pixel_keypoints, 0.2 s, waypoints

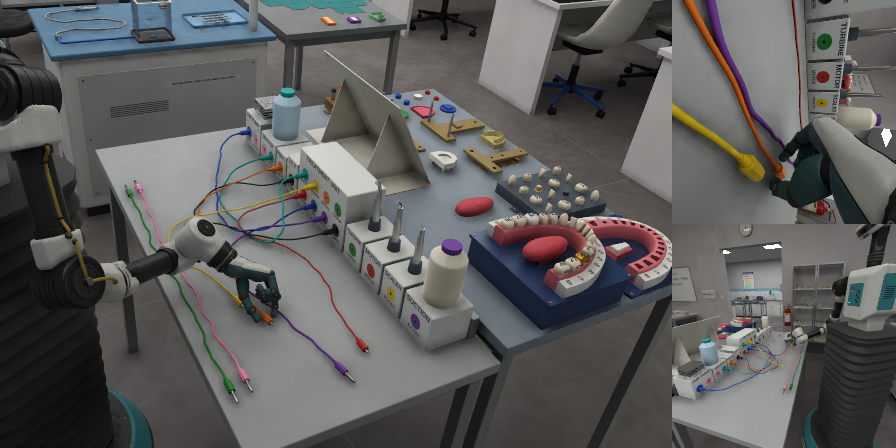R -155 196 1473, 28 96 -10, 87 -21 44, 13, tips 14 27 125, 15 66 126, 6 43 74, -10 40 66, -21 39 60. Base. Camera 1022, 9 -82 -57

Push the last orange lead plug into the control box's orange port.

R414554500424635502433631499t501507500i501494500m500500500r500500500l500500500 B500500500
